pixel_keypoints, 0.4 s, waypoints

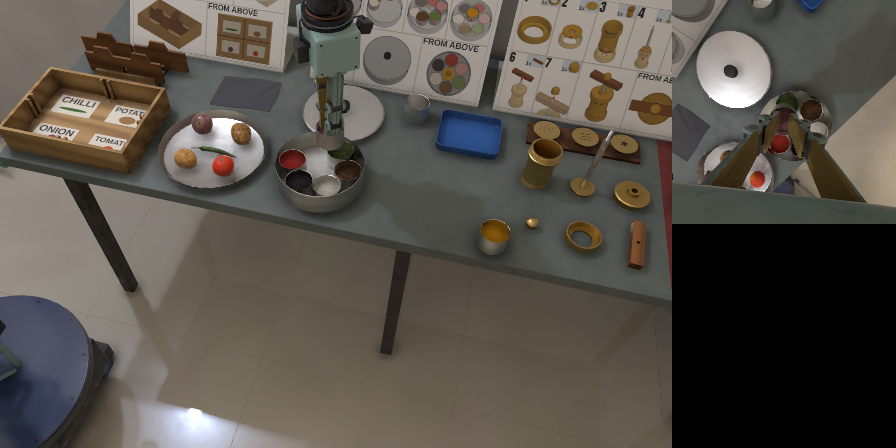R -12 -208 1191, 1 60 80, 33 75 -57, 31. Base. Camera 955, 1 -60 -80

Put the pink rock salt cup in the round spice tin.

R474273514472333511479354515 B500501500
